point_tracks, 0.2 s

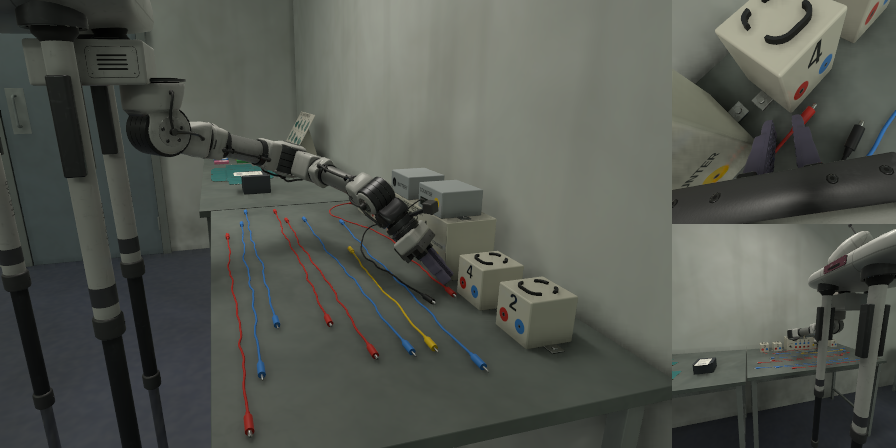R 232 109 970, 65 76 -6, -40 27 -88, 20. Base. Camera 1239, -1 -96 -29
0: (406.9, 231.3, 0.978)
1: (445.8, 270.8, 0.988)
2: (442.3, 277.7, 0.953)
base: (0.000, 0.000, 0.000)

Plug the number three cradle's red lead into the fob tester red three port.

0: (406.8, 232.1, 0.979)
1: (445.7, 271.5, 0.989)
2: (442.2, 278.5, 0.954)
